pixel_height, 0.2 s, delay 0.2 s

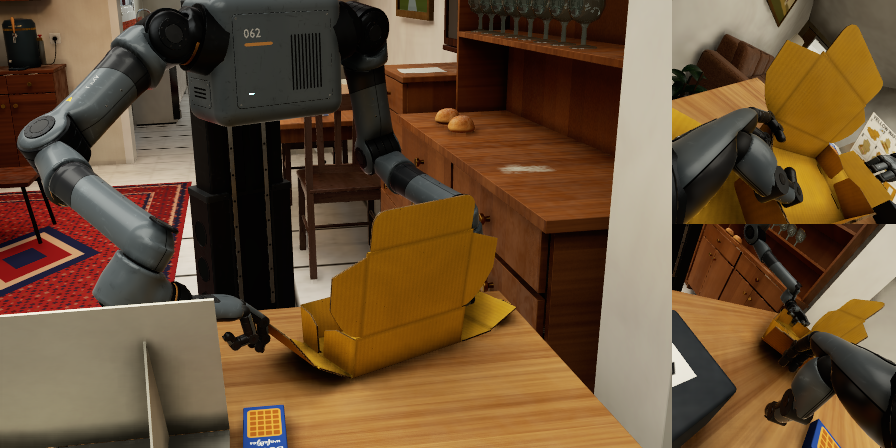R -169 527 1022, 24 96 16, 79 -29 54, 58, tips 17 9 123, 27 83 125, 6 84 125, -13 40 67. L 146 525 1218, -81 22 -54, -56 -7 82, 25, tips 20 -18 107, 27 -75 109, 6 -43 73, -13 -41 66. Base. Camera 589, -1 30 95, 100 3 0

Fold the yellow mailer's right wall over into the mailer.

R261335078524501475480t501515499i499492499m500493499r500500497 L425299057500500501499t497499500i500500500m500500500r500500500 B500500500
